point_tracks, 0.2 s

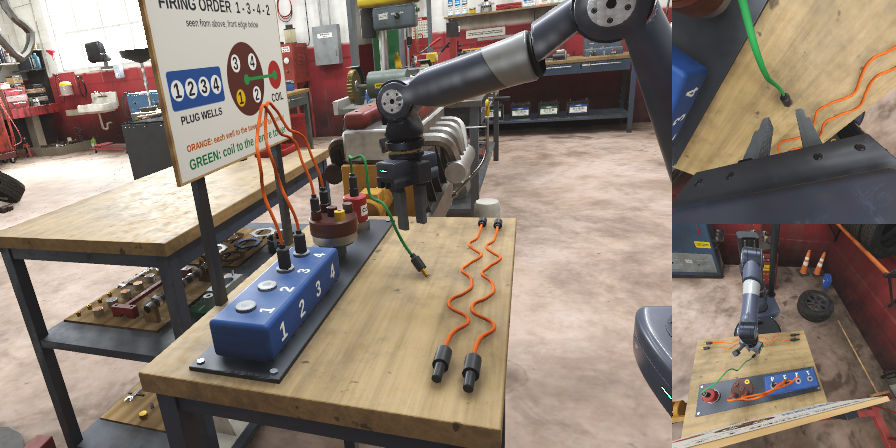R 144 -7 939, 14 95 28, 80 -27 53, 35. Camera 1221, -10 -94 -32
0: (405.3, 156.1, 0.905)
1: (400.7, 223.2, 0.924)
2: (422.0, 215.3, 0.954)

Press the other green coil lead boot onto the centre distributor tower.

0: (406.3, 159.6, 0.907)
1: (401.7, 226.5, 0.926)
2: (422.9, 218.5, 0.956)
